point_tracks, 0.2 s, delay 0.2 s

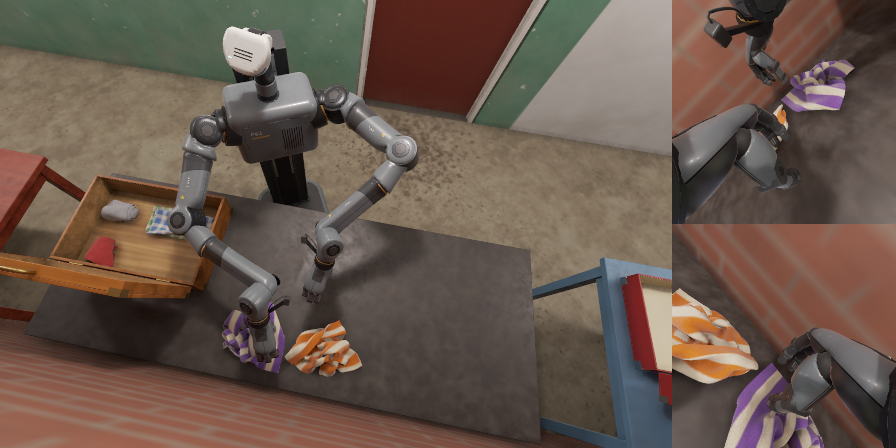R -206 386 1033, -1 39 92, 12 91 -39, 48, tips 17 14 124, 26 79 125, 6 79 125, -15 79 121. L -79 218 1106, -3 40 92, 38 -85 38, 45, tips 17 -16 124, 26 -78 125, 6 -78 124, -15 -78 121. Base. Camera 1999, 3 -39 -92
0: (265.2, 338.6, 0.923)
1: (271.6, 329.8, 1.047)
2: (272.5, 351.8, 1.020)
3: (0.017, 0.014, 0.124)
4: (0.026, 0.079, 0.125)
5: (0.006, 0.079, 0.125)
6: (-0.015, 0.079, 0.121)
10: (311.1, 276.9, 0.995)
11: (316.2, 276.6, 1.118)
12: (308.7, 293.7, 1.093)
13: (0.017, -0.016, 0.124)
14: (0.026, -0.078, 0.125)
15: (0.006, -0.078, 0.124)
16: (-0.015, -0.078, 0.121)
base: (0.000, 0.000, 0.000)

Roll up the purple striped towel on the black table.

0: (264.9, 349.4, 0.948)
1: (271.6, 339.4, 1.072)
2: (271.8, 361.2, 1.046)
5: (0.006, 0.080, 0.125)
10: (293.3, 277.5, 1.014)
11: (301.1, 277.2, 1.136)
12: (291.9, 293.3, 1.113)
14: (0.026, -0.077, 0.125)
16: (-0.016, -0.078, 0.121)
